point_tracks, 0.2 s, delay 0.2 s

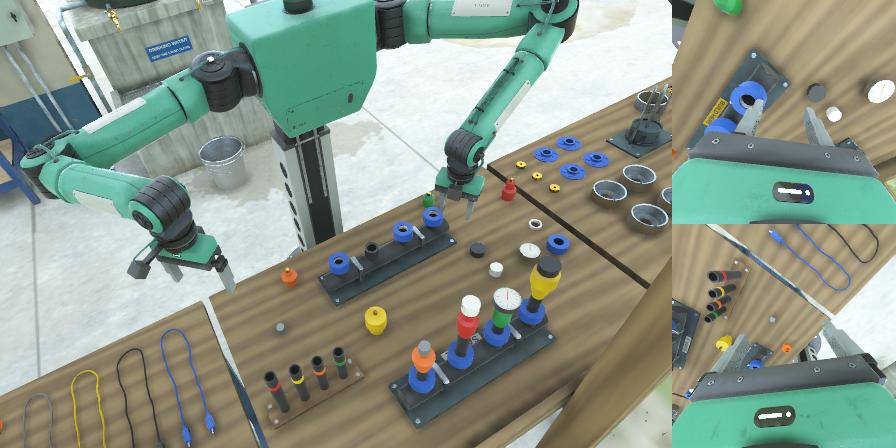R -260 111 852, 11 69 72, -95 -14 28, 110. L 319 -35 1166, 9 69 72, 87 30 -39, 60. Base. Camera 983, -11 -68 -72
0: (179.8, 239.0, 0.766)
1: (231.5, 285.3, 0.834)
2: (174.1, 273.8, 0.870)
10: (459.3, 175.6, 1.079)
11: (469.0, 214.1, 1.150)
12: (439.7, 205.6, 1.181)
base: (0.000, 0.000, 0.000)

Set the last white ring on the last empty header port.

0: (179.8, 238.9, 0.766)
1: (231.5, 285.2, 0.834)
2: (174.1, 273.6, 0.870)
10: (498.8, 175.9, 1.106)
11: (505.9, 209.3, 1.187)
12: (477.0, 209.6, 1.197)
